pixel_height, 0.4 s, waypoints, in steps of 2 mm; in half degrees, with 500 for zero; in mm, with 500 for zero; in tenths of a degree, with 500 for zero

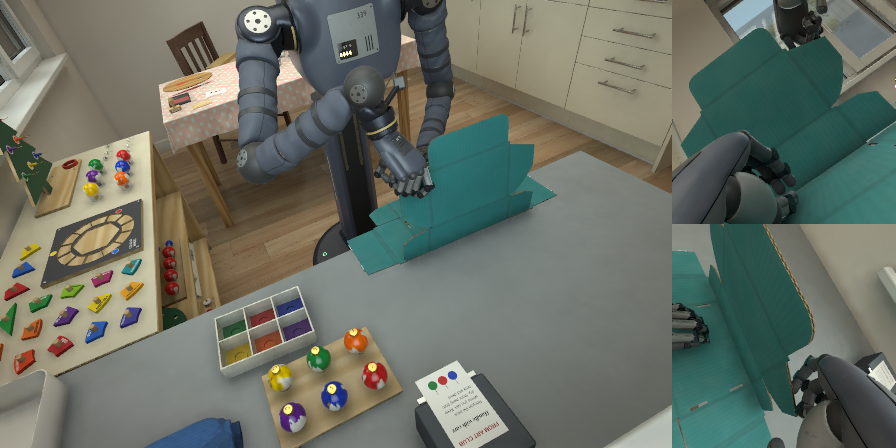R 50 474 631, -22 96 16, 77 27 -58, 32, tips 15 14 109, 16 79 109, 6 43 75, -10 40 66, -21 39 60. L 192 630 722, 20 56 -80, -15 83 54, 3, tips 16 -39 123, 21 -58 125, 4 -57 126, -13 -58 122, -28 -60 110. Base. Camera 1410, -12 65 75, 98 17 0

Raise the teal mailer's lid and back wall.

R399188468501500500501i500499501m500500499r500499500l500500500 L455213384503500499537t498538503i500500500m500501500r500499500l500500500 B500500500
